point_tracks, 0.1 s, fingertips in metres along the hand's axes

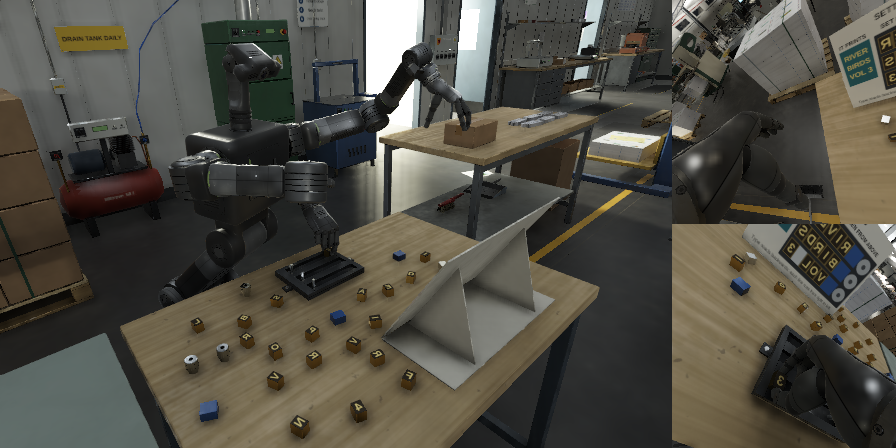R -23 76 1204, 4 91 42, 63 30 -71, 11, tips 15 28 124, 15 64 125, 7 45 63, -10 43 56, -22 42 51. L 337 -302 1220, 4 90 42, -88 -17 44, 96, tips 15 12 123, 21 -106 124, 4 -106 125, -13 -107 122, -28 -104 102. Base. Camera 612, -4 -91 -42
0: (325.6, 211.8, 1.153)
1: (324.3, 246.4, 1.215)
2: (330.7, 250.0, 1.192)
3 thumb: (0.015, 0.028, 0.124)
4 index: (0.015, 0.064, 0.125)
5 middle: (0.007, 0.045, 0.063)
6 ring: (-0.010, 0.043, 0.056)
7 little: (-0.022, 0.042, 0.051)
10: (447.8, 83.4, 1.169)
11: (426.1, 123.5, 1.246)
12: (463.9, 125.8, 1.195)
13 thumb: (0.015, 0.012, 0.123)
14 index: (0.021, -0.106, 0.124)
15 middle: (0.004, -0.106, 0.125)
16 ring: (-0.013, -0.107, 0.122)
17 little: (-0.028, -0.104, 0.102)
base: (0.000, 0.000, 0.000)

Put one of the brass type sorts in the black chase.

0: (325.7, 211.7, 1.153)
1: (325.5, 247.0, 1.211)
2: (329.6, 249.3, 1.197)
3 thumb: (0.015, 0.029, 0.124)
4 index: (0.015, 0.063, 0.124)
6 ring: (-0.011, 0.043, 0.055)
10: (447.9, 83.5, 1.170)
11: (426.1, 123.6, 1.246)
12: (464.0, 125.9, 1.195)
